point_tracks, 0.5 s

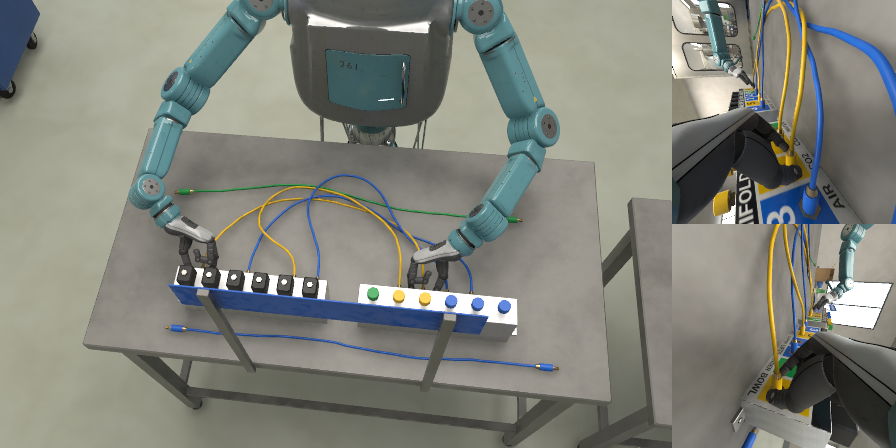R -319 111 1507, 3 97 23, 100 -2 -5, 15, tips 16 26 124, 15 69 126, 6 44 69. L 199 156 1459, -14 95 29, 97 18 -15, 15, tips 16 -26 125, 15 -68 125, 6 -44 69. Base. Camera 1427, -4 -46 -89
0: (195.4, 220.5, 1.480)
1: (192.3, 270.2, 1.508)
2: (207.1, 269.9, 1.506)
3: (0.016, 0.026, 0.124)
4: (0.015, 0.069, 0.126)
5: (0.006, 0.044, 0.069)
10: (431.6, 241.9, 1.424)
11: (429.8, 292.9, 1.456)
12: (414.6, 289.8, 1.461)
13: (0.016, -0.026, 0.125)
14: (0.015, -0.068, 0.125)
15: (0.006, -0.044, 0.069)
base: (0.000, 0.000, 0.000)

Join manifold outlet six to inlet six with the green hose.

0: (194.1, 203.1, 1.458)
1: (187.5, 252.8, 1.490)
2: (201.1, 254.5, 1.482)
3: (0.016, 0.027, 0.125)
4: (0.015, 0.068, 0.126)
5: (0.006, 0.044, 0.072)
10: (436.6, 217.7, 1.377)
11: (440.2, 272.0, 1.399)
12: (424.2, 271.1, 1.399)
14: (0.015, -0.069, 0.125)
15: (0.007, -0.044, 0.073)
